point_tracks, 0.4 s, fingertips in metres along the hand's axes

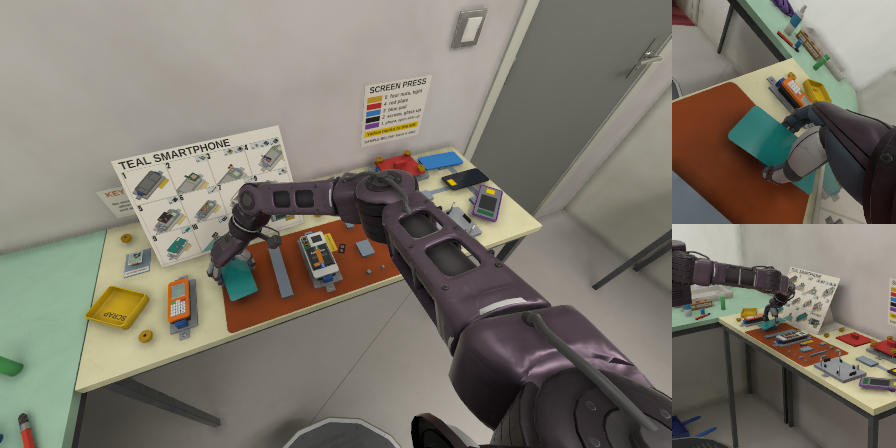R -225 111 638, 0 66 76, -87 37 -32, 54, tips 12 6 105, 20 74 106, 5 71 105, -8 34 51, -18 34 46. Base. Head -20 49. Camera 580, 0 -66 -75
0: (219.2, 239.7, 0.547)
1: (251.6, 265.1, 0.650)
2: (219.4, 279.2, 0.626)
3 thumb: (0.012, 0.006, 0.105)
4 index: (0.020, 0.074, 0.106)
5 middle: (0.005, 0.071, 0.105)
6 ring: (-0.008, 0.034, 0.051)
7 little: (-0.018, 0.034, 0.046)
base: (0.000, 0.000, 0.000)
head: (-0.352, 0.849)

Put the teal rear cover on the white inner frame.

0: (236.1, 221.7, 0.526)
1: (266.5, 251.6, 0.628)
2: (234.3, 264.6, 0.605)
3 thumb: (0.013, 0.007, 0.105)
4 index: (0.020, 0.074, 0.105)
5 middle: (0.005, 0.070, 0.105)
6 ring: (-0.008, 0.034, 0.054)
7 little: (-0.018, 0.033, 0.048)
